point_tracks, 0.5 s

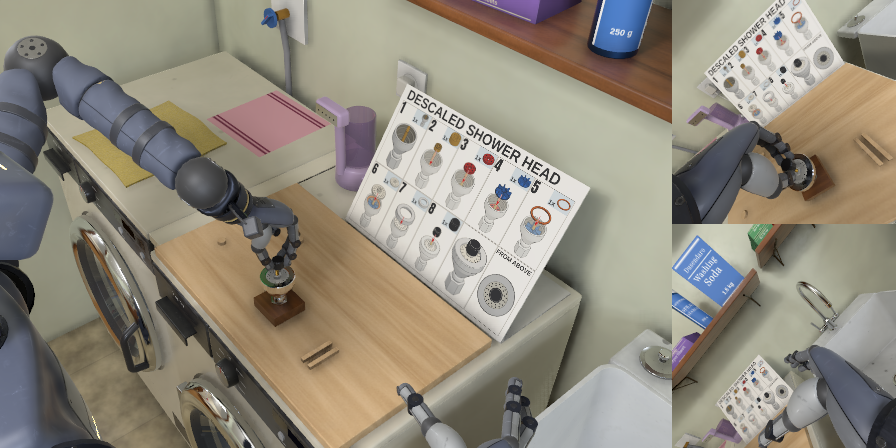R 132 178 744, -8 -57 82, 100 1 10, 96, tips 15 -12 123, 21 106 124, 4 106 125, -13 107 122, -28 104 102. L -97 58 1161, 0 77 64, -79 39 -47, 12, tips 14 -33 124, 25 -60 126, 6 -60 125, -10 -42 56, -22 -42 51. Camera 930, 0 -76 -64
0: (490.0, 491.4, 0.645)
1: (406.3, 392.6, 0.738)
2: (513.7, 390.6, 0.749)
3: (0.015, -0.012, 0.123)
4: (0.021, 0.106, 0.124)
5: (0.004, 0.106, 0.125)
6: (-0.013, 0.107, 0.122)
7: (-0.028, 0.104, 0.102)
10: (271.4, 200.9, 1.084)
11: (267.8, 262.4, 1.153)
12: (284.0, 254.3, 1.168)
13: (0.014, -0.033, 0.124)
14: (0.025, -0.060, 0.126)
15: (0.006, -0.060, 0.125)
16: (-0.010, -0.042, 0.056)
17: (-0.022, -0.042, 0.051)

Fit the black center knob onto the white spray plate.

0: (489.8, 491.5, 0.645)
1: (406.2, 392.6, 0.738)
2: (513.6, 390.6, 0.749)
10: (271.7, 201.9, 1.084)
11: (270.6, 261.6, 1.157)
12: (280.6, 256.6, 1.166)
13: (0.016, -0.051, 0.118)
14: (0.022, -0.049, 0.122)
15: (0.005, -0.052, 0.121)
17: (-0.021, -0.041, 0.051)
